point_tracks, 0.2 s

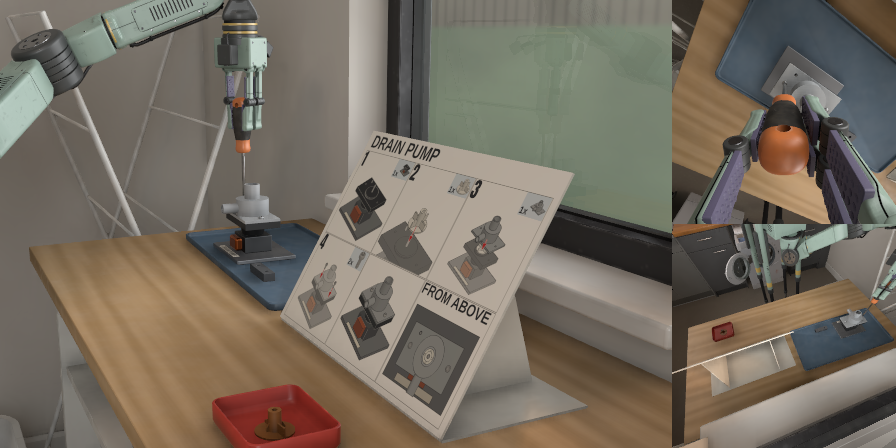R -173 -192 1564, 0 97 22, 84 12 -53, 31. Base. Camera 403, 0 -98 -22
0: (239.5, 51.9, 1.537)
1: (230.5, 117.7, 1.577)
2: (252.1, 119.2, 1.550)
base: (0.000, 0.000, 0.000)

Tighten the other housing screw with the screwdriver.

0: (240.6, 53.0, 1.537)
1: (239.9, 119.0, 1.573)
2: (243.7, 120.0, 1.555)
